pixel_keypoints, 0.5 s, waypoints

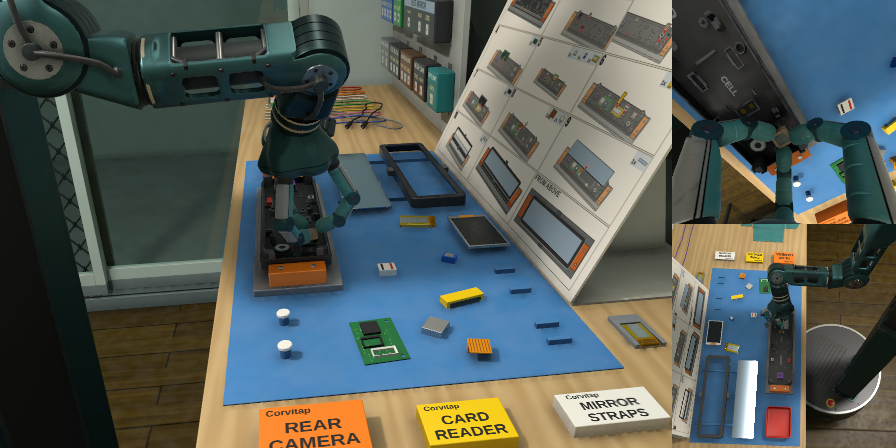R -31 16 760, 14 91 40, 59 25 -77, 20, tips 0 -19 136, 13 8 134, -17 10 136. Base. Camera 370, -2 -91 -41

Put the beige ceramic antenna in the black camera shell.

R460393502471518496481527510t500504497i500500500m506497497 B500500500
